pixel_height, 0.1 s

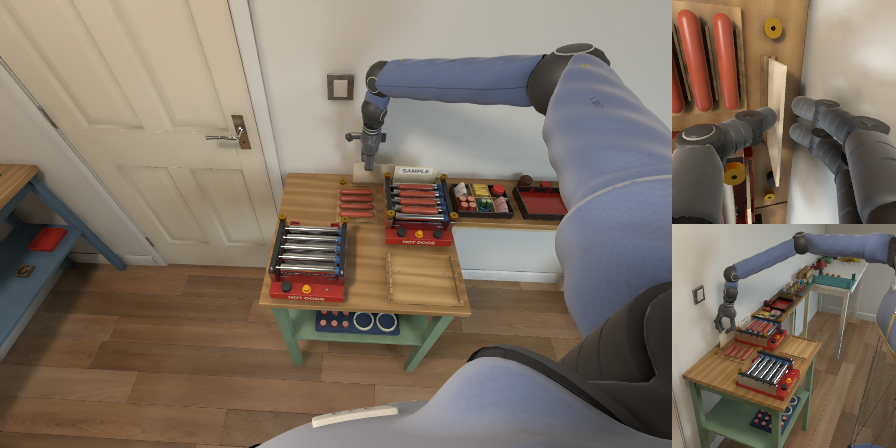R 118 748 901, 2 97 26, 5 -26 97, 14, tips 0 -19 177, 15 17 178, -15 17 178. Base. Head -19 51. Camera 869, 0 78 63, 100 0 0

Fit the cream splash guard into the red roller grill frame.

R367163112500500500501t500500499i500501500m500500500 B500500500
